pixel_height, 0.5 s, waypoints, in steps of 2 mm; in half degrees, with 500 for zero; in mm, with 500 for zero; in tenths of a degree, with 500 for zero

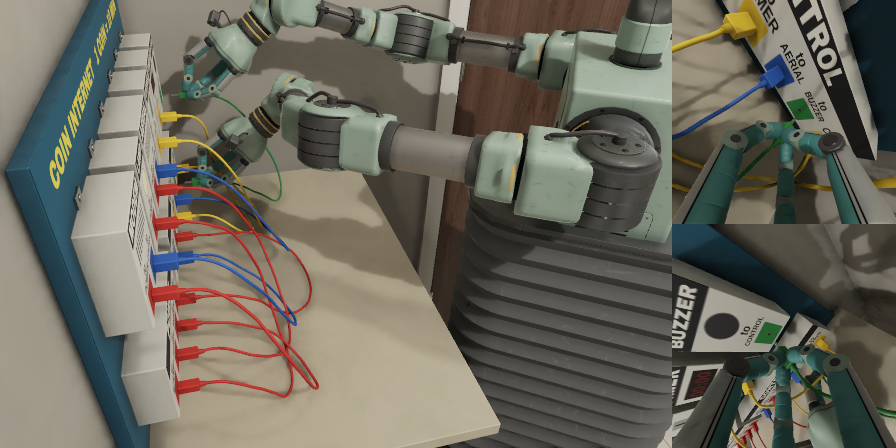R -276 392 987, -76 62 -19, 60 78 15, 5, tips 0 -6 145, 12 5 145, -11 5 146. L -262 552 933, -76 62 -19, -61 -78 -14, 4, tips 0 5 144, 11 -4 146, -13 -4 145. Base. Camera 1504, 0 58 81, 100 0 0

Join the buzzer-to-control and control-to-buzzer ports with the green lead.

R181089556503502496495t500501499i480497489m521497489 L197177476499499502496t500493496i484507490m515506491 B500500500
